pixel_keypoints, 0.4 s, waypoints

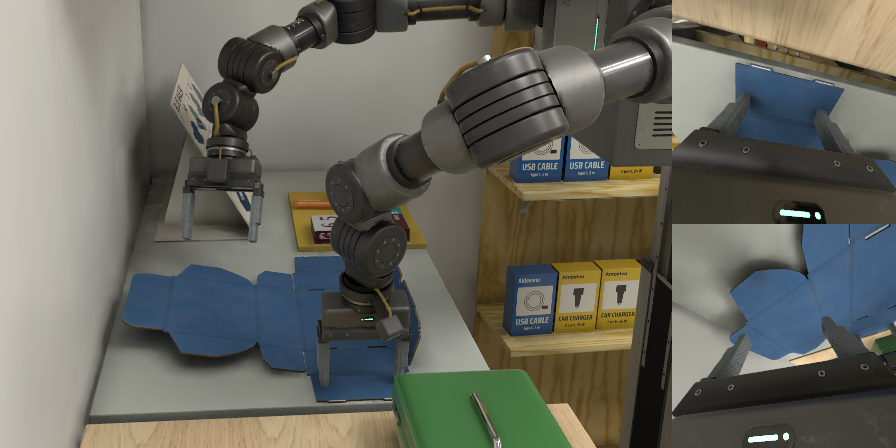R -187 15 1543, -7 99 -15, 98 4 -18, 99. L 34 202 1287, -3 87 49, -99 2 -10, 90. Camera 1515, 1 -94 -33

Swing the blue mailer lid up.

R376429506335534506403539503 L527621502483734503563728503
